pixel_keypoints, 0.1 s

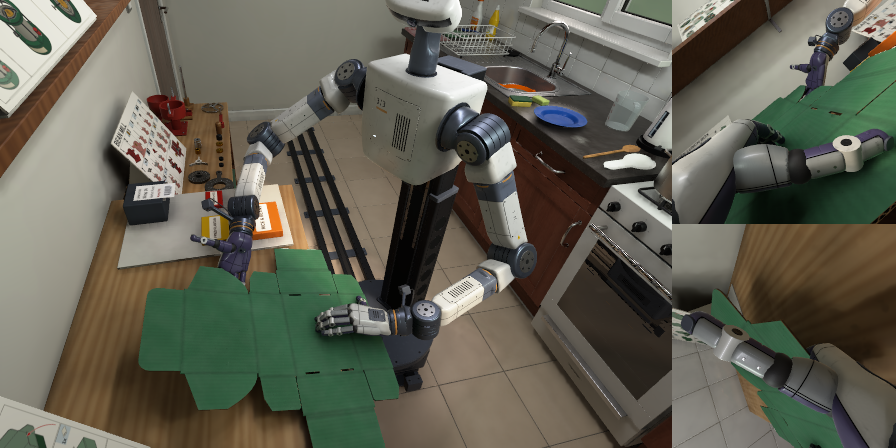R -233 126 925, 42 44 -79, -51 83 20, 68, tips 123 19 41, 21 106 124, 6 97 127, -12 100 122, -29 104 102. L -4 262 971, -75 54 39, 66 59 46, 79, tips 114 -5 67, 21 -100 125, 3 -98 124, -12 -100 122, -31 -101 104. Base. Camera 1654, 5 -77 -64

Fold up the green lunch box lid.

R389541497407558498391600496t501500500i500503499m500499500r500500500l501500500 L531622495511669499484647508t501500498i500500500m500504501r500500500l499498499 B500500500
